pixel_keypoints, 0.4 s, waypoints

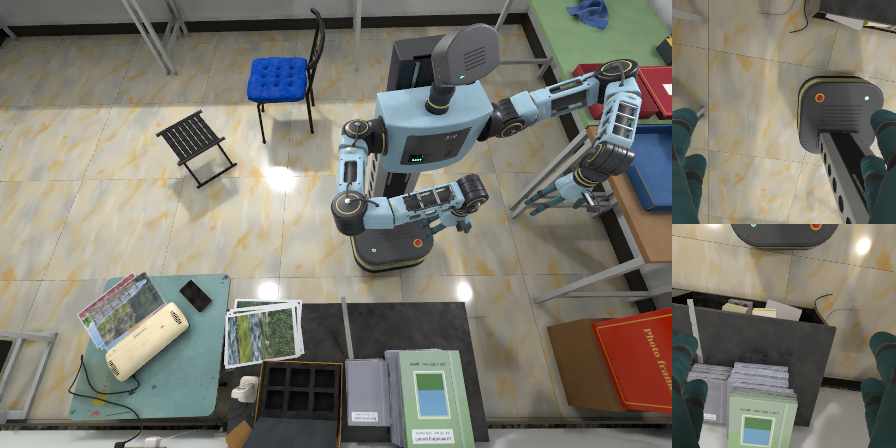R 341 14 986, 2 43 90, 99 -15 5, 112, tips 19 -66 131, 19 66 131, -19 66 131, -19 -66 131. L 650 -61 942, 2 43 90, -99 16 -5, 112, tips 19 66 131, 19 -66 131, -19 -66 131, -19 66 131. Base. Camera 1462, -2 -43 -90

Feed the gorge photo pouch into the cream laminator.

R619478500587510500627500500 L741436500693473500735463500 B475433352
